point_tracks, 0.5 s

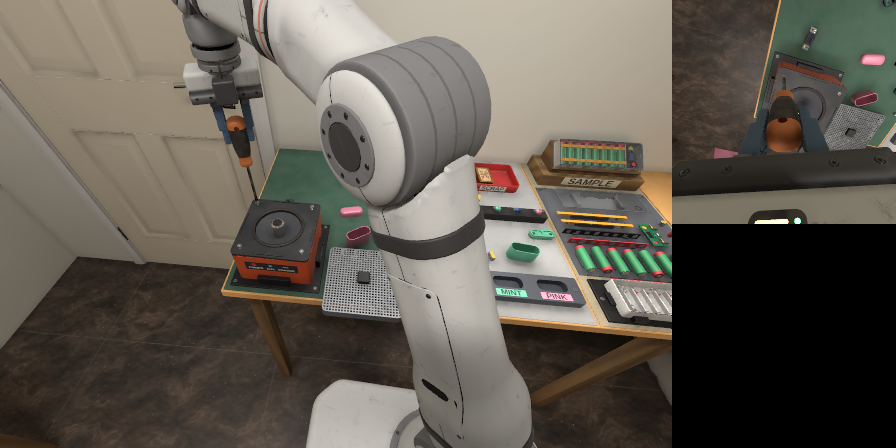R -179 -165 557, 0 67 74, 97 -19 17, 31. Base. Head 8 48. Camera 579, 0 -67 -74
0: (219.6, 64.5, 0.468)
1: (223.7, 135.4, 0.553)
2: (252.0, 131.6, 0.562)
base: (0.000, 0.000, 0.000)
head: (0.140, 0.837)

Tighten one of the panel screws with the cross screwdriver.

0: (220.0, 70.9, 0.475)
1: (228.0, 136.5, 0.567)
2: (248.5, 139.5, 0.561)
